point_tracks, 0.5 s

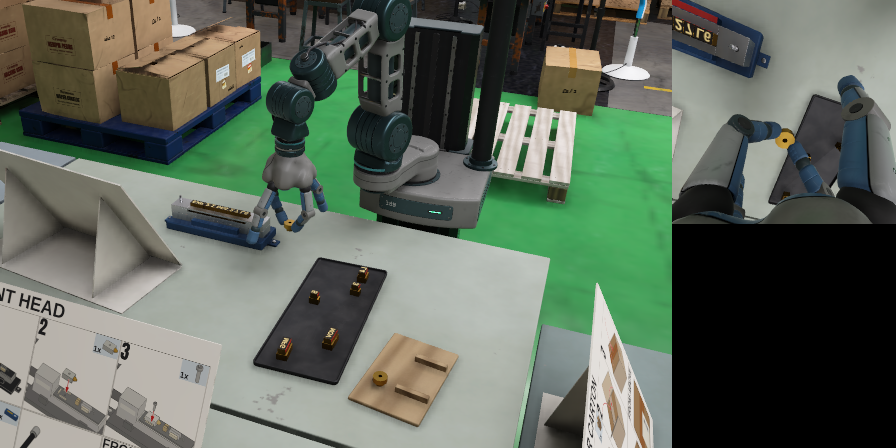R -97 -6 1464, -4 87 50, 72 37 -59, 19, tips 0 -18 156, 98 0 155, 0 20 157, -100 0 155. Base. Camera 1703, 4 -86 -50
0: (288.7, 168.2, 1.404)
1: (282.2, 216.8, 1.475)
2: (294.7, 223.6, 1.452)
3: (0.000, -0.018, 0.156)
4: (0.098, 0.000, 0.155)
5: (0.000, 0.020, 0.157)
6: (-0.100, 0.000, 0.155)
base: (0.000, 0.000, 0.000)

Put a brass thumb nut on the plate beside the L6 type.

0: (264.1, 149.0, 1.480)
1: (260.9, 197.1, 1.548)
2: (268.5, 200.9, 1.534)
3: (0.000, -0.006, 0.150)
4: (0.097, 0.000, 0.156)
5: (0.000, -0.001, 0.145)
6: (-0.098, 0.000, 0.156)
